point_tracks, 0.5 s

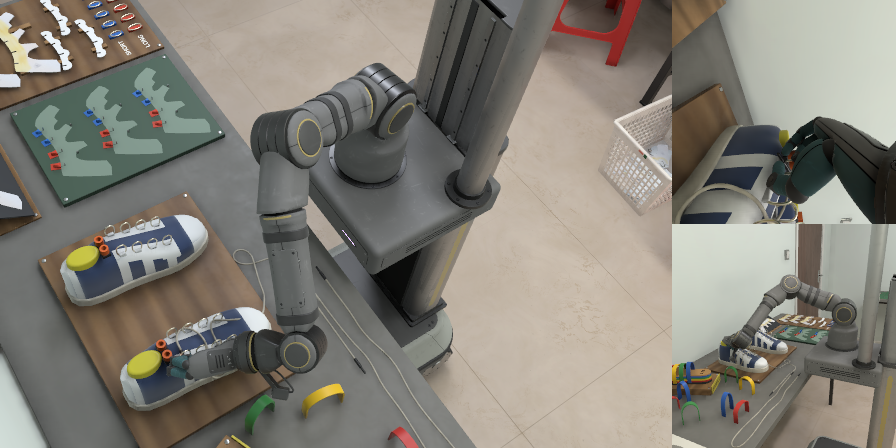R -246 223 1261, -62 4 78, -77 14 -62, 5, tips 15 27 90, 15 52 91, 6 37 62. Base. Camera 2103, 9 -55 -83
0: (220.1, 368.4, 1.167)
1: (189.6, 358.9, 1.269)
2: (175.8, 362.7, 1.253)
3: (0.015, 0.027, 0.090)
4: (0.015, 0.052, 0.091)
5: (0.006, 0.037, 0.062)
base: (0.000, 0.000, 0.000)

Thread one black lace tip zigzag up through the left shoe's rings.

0: (220.3, 368.4, 1.167)
1: (188.5, 359.3, 1.267)
2: (177.2, 362.5, 1.255)
3: (0.015, 0.034, 0.090)
4: (0.016, 0.042, 0.092)
